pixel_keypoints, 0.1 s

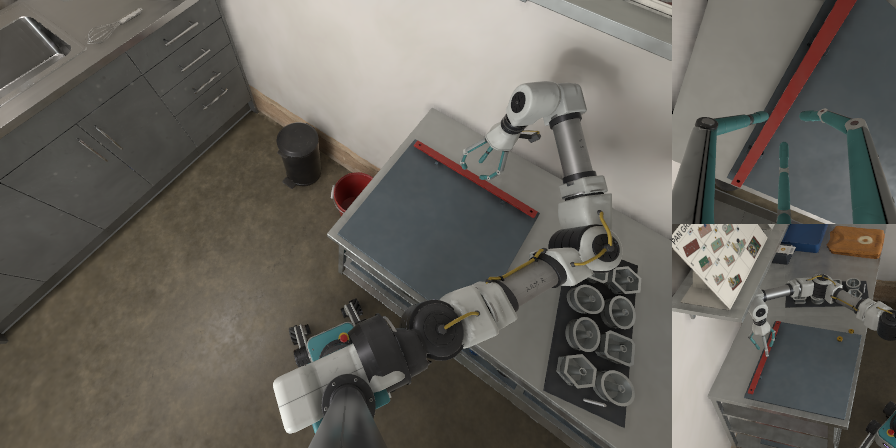R 463 -185 948, 0 36 93, -61 74 -28, 55, tips 0 -34 199, 29 17 200, -29 17 200. Base. Camera 913, -1 -36 -93

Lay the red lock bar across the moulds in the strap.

R654393538642412535630438533t500500500i500500500m500500500 B500500500
